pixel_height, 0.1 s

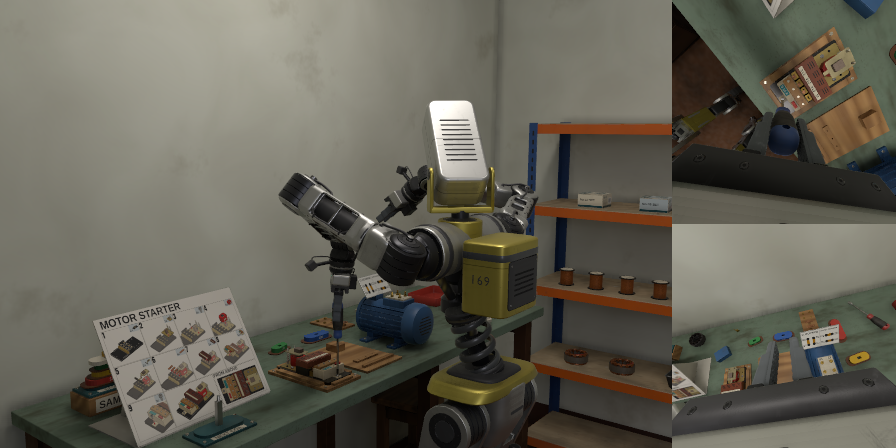R 143 297 2176, -59 62 51, 66 0 75, 17. L -2 523 1894, -10 99 -1, -3 1 100, 32. Base. Camera 717, 0 14 99, 100 0 0

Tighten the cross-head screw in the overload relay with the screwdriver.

R382217420 L335316188500509500491 B500500500
